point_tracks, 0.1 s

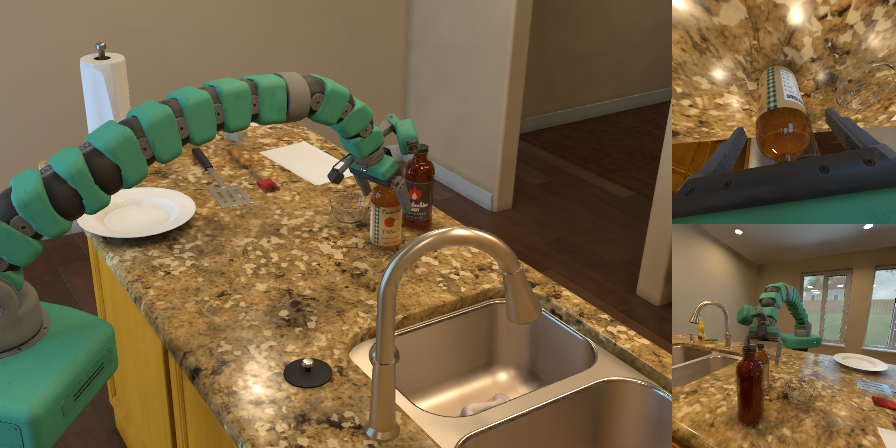R 108 -56 1862, 32 67 67, -68 -33 65, 110. Camera 883, 1 -90 -44
0: (368.7, 156.7, 1.782)
1: (407.3, 206.4, 1.820)
2: (363.9, 188.0, 1.904)

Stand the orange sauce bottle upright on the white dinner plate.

0: (369.2, 157.3, 1.783)
1: (407.8, 207.0, 1.821)
2: (364.4, 188.5, 1.905)
